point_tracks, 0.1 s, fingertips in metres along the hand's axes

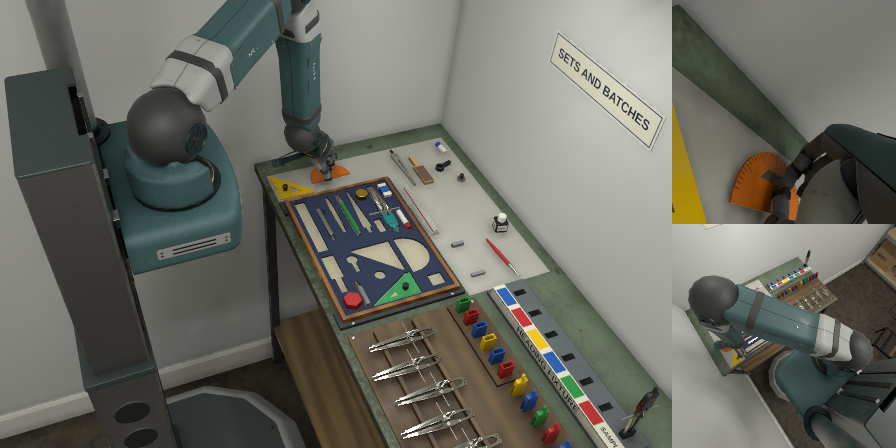R -10 -121 1651, 32 69 64, 6 -70 72, 1, tips 18 34 105, 19 58 107, 6 43 72. Base. Camera 1893, 3 -72 -70
0: (313.8, 134.6, 1.573)
1: (330.5, 175.8, 1.643)
2: (331.0, 170.2, 1.658)
3 thumb: (0.018, 0.034, 0.105)
4 index: (0.019, 0.058, 0.107)
5 middle: (0.006, 0.043, 0.072)
base: (0.000, 0.000, 0.000)

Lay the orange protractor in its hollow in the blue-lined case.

0: (314.1, 129.5, 1.561)
1: (330.9, 171.2, 1.631)
2: (331.5, 165.9, 1.645)
3 thumb: (0.018, 0.036, 0.104)
4 index: (0.019, 0.054, 0.106)
5 middle: (0.006, 0.043, 0.069)
base: (0.000, 0.000, -0.001)
